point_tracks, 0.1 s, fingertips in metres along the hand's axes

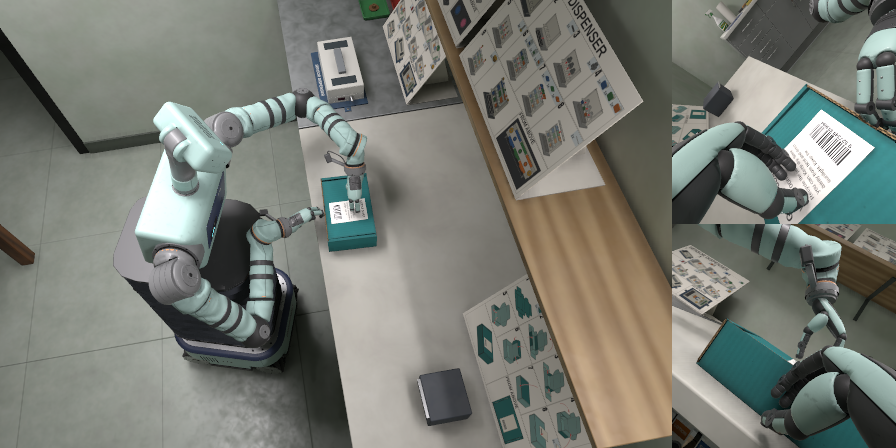R -63 -27 1732, 52 0 85, 75 -48 -46, 13, tips 13 26 105, 18 52 105, 4 52 105. L 54 -64 1684, 4 44 90, -11 -89 44, 20, tips 13 -23 105, 18 -56 105, 3 -56 105. Base. Camera 1526, -4 -49 -87
0: (293.2, 214.3, 1.630)
1: (311.3, 217.2, 1.740)
2: (319.0, 212.1, 1.725)
3 thumb: (0.013, 0.026, 0.105)
4 index: (0.018, 0.052, 0.105)
5 middle: (0.004, 0.052, 0.105)
10: (352.0, 182.9, 1.576)
11: (351.5, 197.0, 1.692)
12: (353.1, 208.2, 1.675)
13 thumb: (0.013, -0.023, 0.105)
14 index: (0.018, -0.056, 0.105)
15 middle: (0.003, -0.056, 0.105)
base: (0.000, 0.000, 0.000)

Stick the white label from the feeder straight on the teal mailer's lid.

0: (296.8, 214.2, 1.630)
1: (314.6, 217.2, 1.740)
2: (322.5, 212.0, 1.724)
5 middle: (0.003, 0.053, 0.105)
10: (352.1, 183.0, 1.577)
11: (351.6, 197.0, 1.693)
12: (353.1, 208.2, 1.675)
15 middle: (0.003, -0.055, 0.105)
